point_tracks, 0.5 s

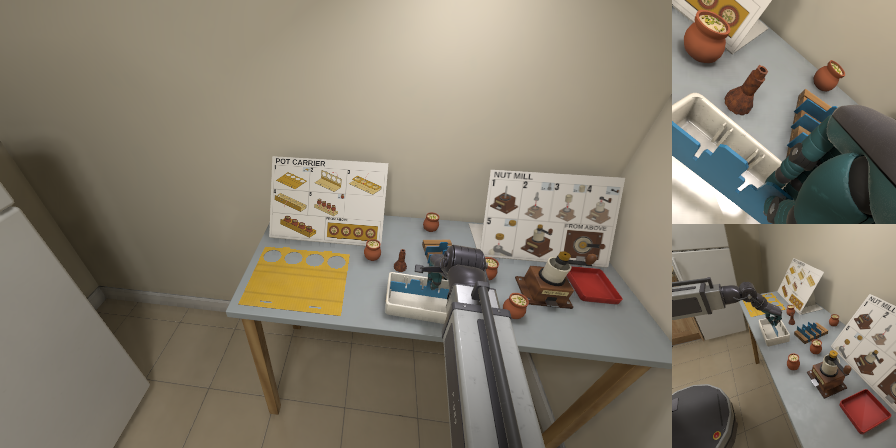R 276 170 903, -2 78 62, 15 -61 78, 0, tips 14 41 122, 23 55 121, 6 54 123, -8 29 64, -17 30 57. Camera 1577, 0 -79 -61
0: (441.5, 252.2, 0.829)
1: (432.1, 285.5, 0.895)
2: (431.5, 280.2, 0.911)
3: (0.014, 0.041, 0.122)
4: (0.023, 0.055, 0.121)
5: (0.006, 0.054, 0.123)
6: (-0.008, 0.029, 0.064)
7: (-0.017, 0.030, 0.057)

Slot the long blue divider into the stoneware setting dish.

0: (440.7, 260.7, 0.846)
1: (430.7, 292.5, 0.914)
2: (430.1, 287.1, 0.929)
3: (0.015, 0.054, 0.117)
4: (0.022, 0.050, 0.120)
5: (0.005, 0.047, 0.120)
6: (-0.008, 0.029, 0.063)
7: (-0.016, 0.030, 0.057)
